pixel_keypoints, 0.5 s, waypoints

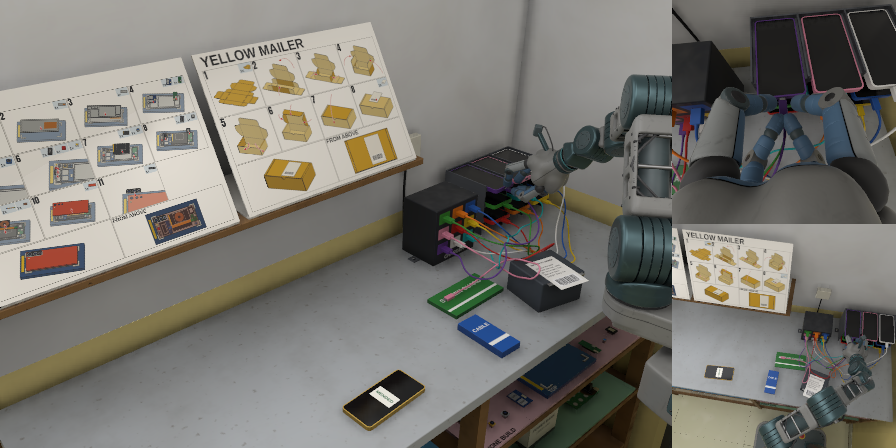R 456 -92 1659, -42 31 86, 85 47 24, 16, tips 0 -26 157, 26 0 157, 0 9 156, -10 0 156. Base. Camera 854, -1 -88 -47

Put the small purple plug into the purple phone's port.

R710416502673440503680446501t500500500i500500500m500486491r515500491 B500500500
